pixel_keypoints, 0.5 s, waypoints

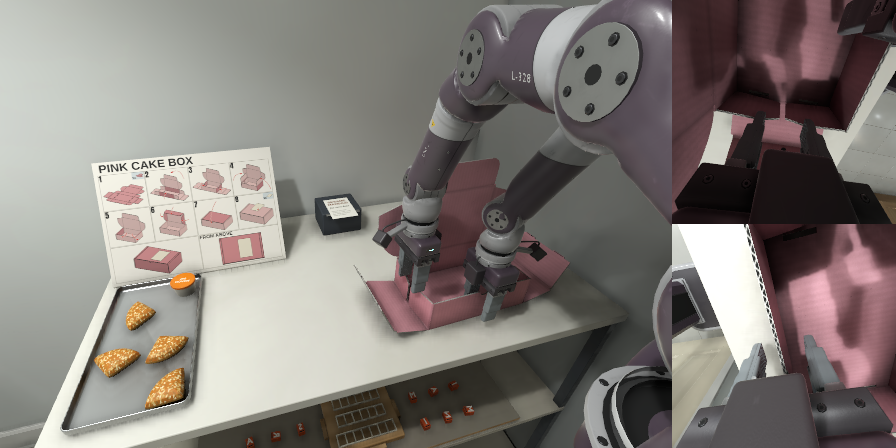R 303 171 706, 1 85 52, -29 -50 82, 49. L 162 116 715, 1 85 53, 31 50 -81, 46. Base. Camera 1418, -1 -85 -53

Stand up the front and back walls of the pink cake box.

R682482457673578450658539474 L580514507582599503566567510 B500500500
